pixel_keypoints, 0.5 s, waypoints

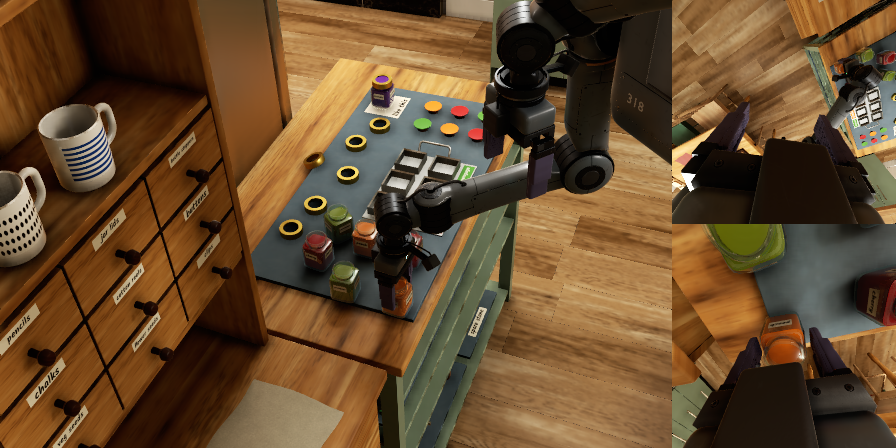R 126 138 1720, 8 74 67, 47 -62 63, 70. L 252 -79 1172, 8 74 67, -43 -58 69, 94. Base. Camera 1333, -8 -74 -67

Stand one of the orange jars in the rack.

R557536500553614505565582495 B500500500
